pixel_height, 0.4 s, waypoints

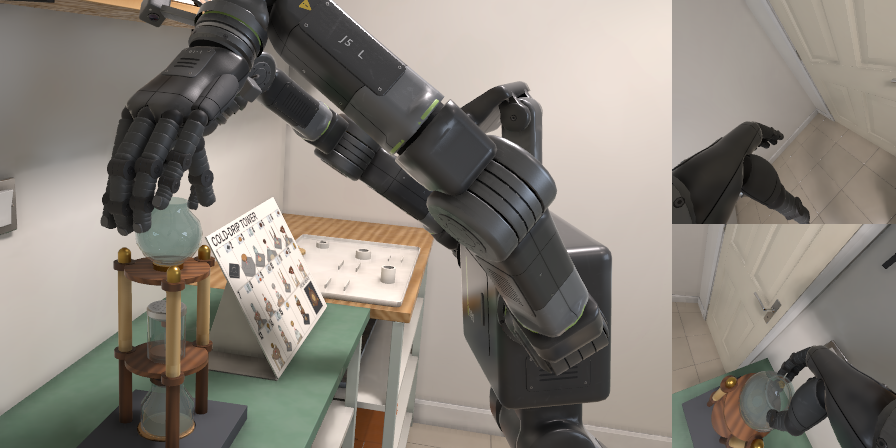R -227 211 974, -2 100 0, -93 -2 -37, 47, tips 15 13 124, 23 74 126, 6 75 125, -10 43 56, -22 42 51. L -141 131 591, 0 100 0, 44 0 90, 96, tips 15 12 123, 21 -106 124, 4 -106 125, -13 -107 122, -28 -104 102. Base. Camera 597, 1 23 97, 100 -6 0

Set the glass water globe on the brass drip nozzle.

R167201385500500500486t501514499i500493499m499493499r500500500l500500500 L164203467 B500500500
